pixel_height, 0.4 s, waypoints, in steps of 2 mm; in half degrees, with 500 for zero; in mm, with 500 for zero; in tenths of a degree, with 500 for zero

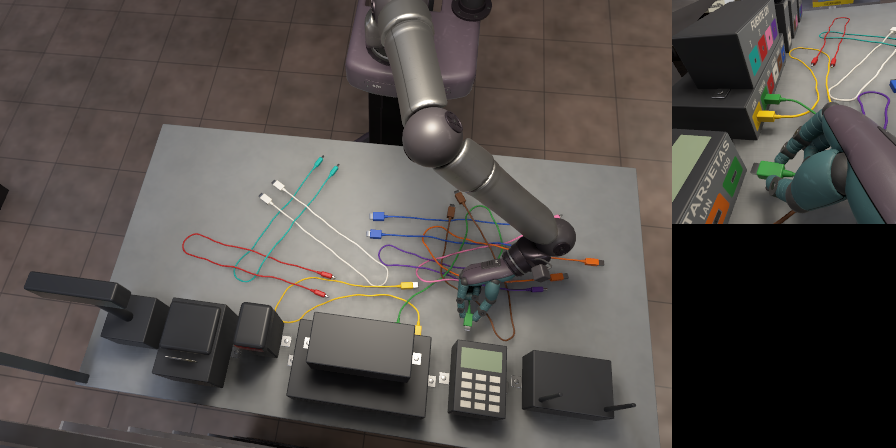R 210 1092 262, -21 72 -66, -96 -3 27, 5, tips 16 32 125, 16 58 126, 7 45 63, -10 43 56, -22 41 51. Base. Camera 1950, -6 91 40, 100 7 0

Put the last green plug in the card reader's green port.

R468324420501498499495t501518494i503482493m500500500r500500500l501499501
